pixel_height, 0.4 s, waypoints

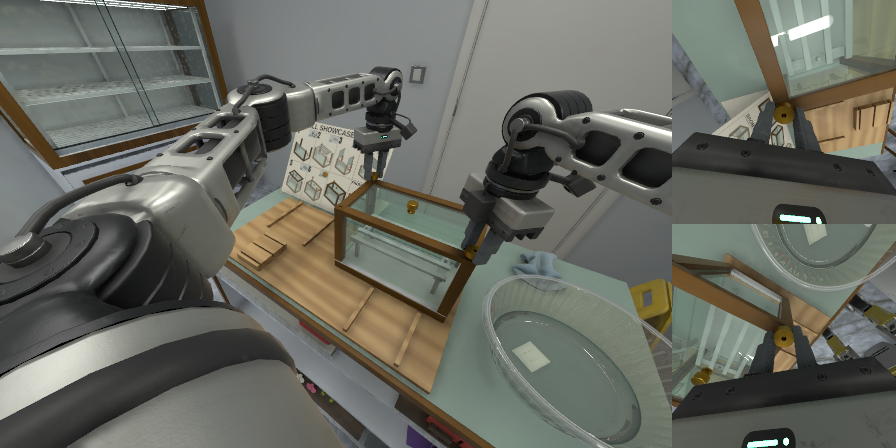R 239 282 280, 0 100 0, 14 0 -99, 25. L 102 283 569, 0 100 1, -91 0 -42, 27. Base. Head 47 39. Camera 513, 0 63 78, 100 0 0

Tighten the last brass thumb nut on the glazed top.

R475250230500601500490 L373173229499602500473 B500500500 E500500
